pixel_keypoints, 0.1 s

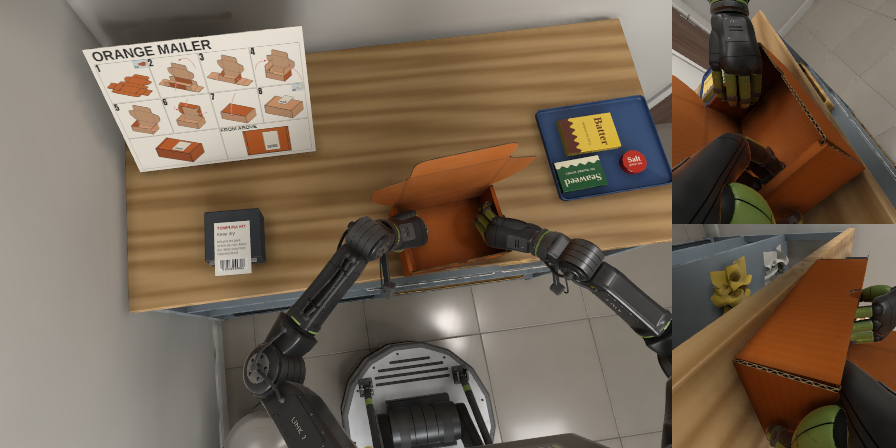R 357 -19 1037, -3 -59 80, -99 16 7, 3, tips 18 41 123, 21 59 124, 5 59 124, -13 59 121, -27 60 109. L 147 37 1021, -8 10 99, -97 22 -10, 23, tips 15 -32 122, 21 -70 125, 4 -70 125, -13 -68 121, -27 -67 109. Base. Camera 1026, 1 -24 -97

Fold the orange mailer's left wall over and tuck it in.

R670539513657487510650488510t502534480i499481492m500492495r500498499l500501500 L566521501557525504568521498t501486496i500513497m500507498r501503500l500501500 B500500500
